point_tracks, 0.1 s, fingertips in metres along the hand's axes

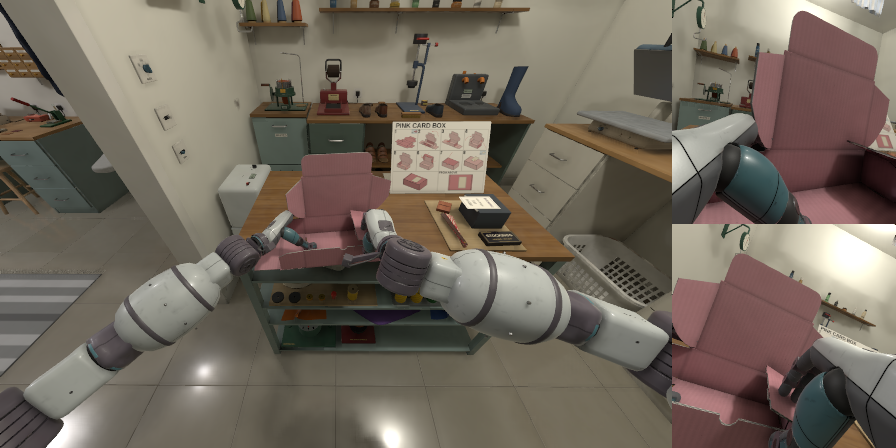R 88 39 658, -13 33 93, 12 -93 35, 48, tips 18 23 153, 29 91 154, 6 93 154. L -86 27 760, 73 26 64, 5 90 -43, 82, tips 31 -9 150, 29 -111 154, 6 -112 154. Base. Head 0 40. Camera 1362, 0 -77 -64
0: (377.5, 222.6, 0.545)
1: (364.1, 247.4, 0.646)
2: (365.9, 225.4, 0.669)
3 thumb: (0.018, 0.023, 0.153)
4 index: (0.029, 0.091, 0.154)
5 middle: (0.006, 0.093, 0.154)
10: (278.2, 221.6, 0.684)
11: (309.7, 245.2, 0.738)
12: (309.6, 217.4, 0.782)
13 thumb: (0.031, -0.009, 0.150)
14 index: (0.029, -0.111, 0.154)
15 middle: (0.006, -0.112, 0.154)
base: (0.000, 0.000, 0.000)
head: (0.000, 0.699)

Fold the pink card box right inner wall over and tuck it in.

0: (369.2, 216.6, 0.566)
1: (359.3, 245.9, 0.656)
2: (359.9, 228.1, 0.685)
3 thumb: (0.024, 0.025, 0.153)
4 index: (0.029, 0.094, 0.154)
5 middle: (0.006, 0.094, 0.154)
10: (280.5, 224.6, 0.690)
11: (310.6, 250.4, 0.744)
12: (311.2, 218.5, 0.792)
13 thumb: (0.017, 0.007, 0.148)
14 index: (0.030, -0.110, 0.155)
